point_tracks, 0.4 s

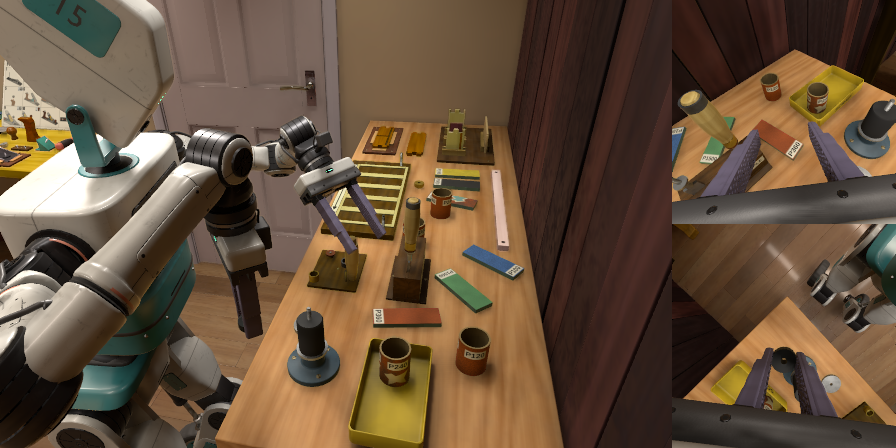R -127 140 701, 4 84 53, -42 -47 78, 31. L 57 30 948, 53 83 -17, -76 37 -53, 68. Base. Camera 705, -4 -85 -53
0: (236.4, 252.0, 0.636)
1: (253.4, 329.9, 0.681)
2: (243.8, 308.1, 0.720)
10: (332.1, 188.1, 0.968)
11: (347.2, 246.8, 0.925)
12: (379.8, 229.4, 0.971)
base: (0.000, 0.000, 0.000)

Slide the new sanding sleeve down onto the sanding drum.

0: (236.4, 251.9, 0.637)
1: (253.1, 329.0, 0.682)
2: (244.1, 308.7, 0.719)
10: (340.1, 171.0, 1.043)
11: (364.2, 222.2, 1.007)
12: (386.3, 204.5, 1.065)
